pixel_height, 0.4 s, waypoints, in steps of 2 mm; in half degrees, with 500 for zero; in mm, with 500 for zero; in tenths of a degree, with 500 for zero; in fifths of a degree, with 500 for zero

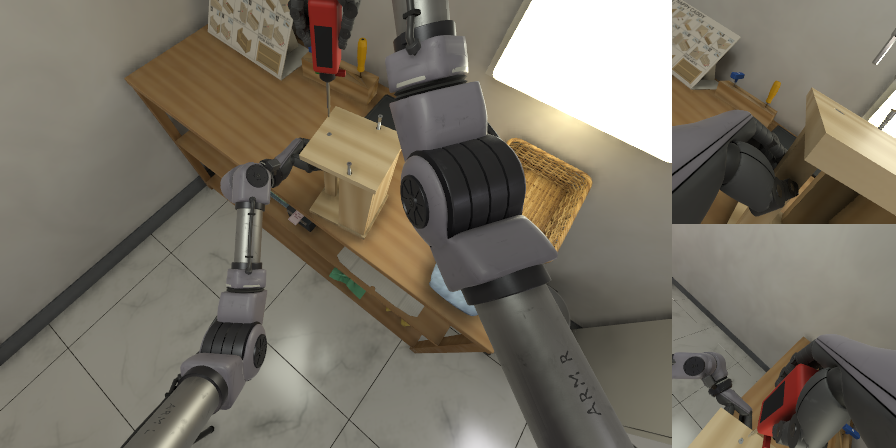R -20 288 434, -4 99 -11, -91 1 41, 35, tips 5 21 123, 22 68 125, 5 73 126, -13 76 122, -35 82 110. L -19 598 439, 91 41 3, 2 1 -100, 10, tips 15 -35 124, 21 -59 125, 5 -62 126, -12 -65 122, -30 -55 110. Base. Head 0 66. Camera 1553, 0 91 41, 100 0 0

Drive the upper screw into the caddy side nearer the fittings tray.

R346031635501536499485t513547480i498476491m500482493r501494499l500500500 L328160477499499500490t510457475i498523489m500522486r501509497l500500500 B500500500
